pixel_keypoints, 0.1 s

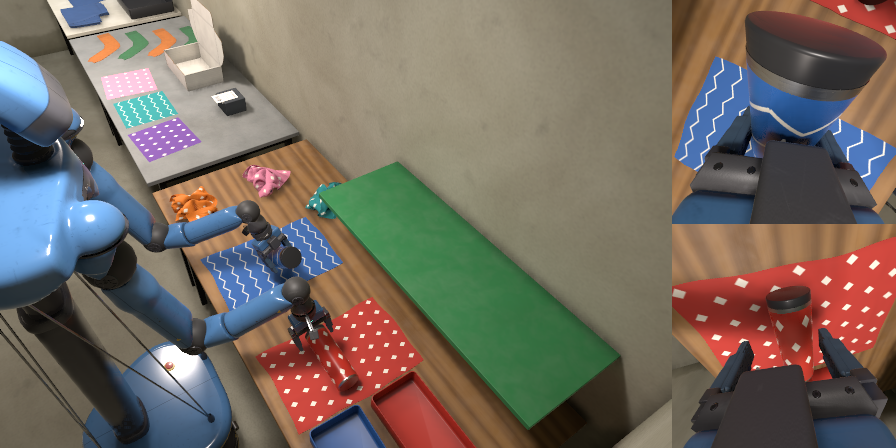R -64 334 1408, 18 70 69, 84 -47 26, 94. L -183 124 1613, 42 73 54, -65 66 -38, 77. Base. Camera 1348, 2 -70 -72

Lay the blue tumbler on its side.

R459631499452676506485644503 L427512502432560510450536506 B500500500
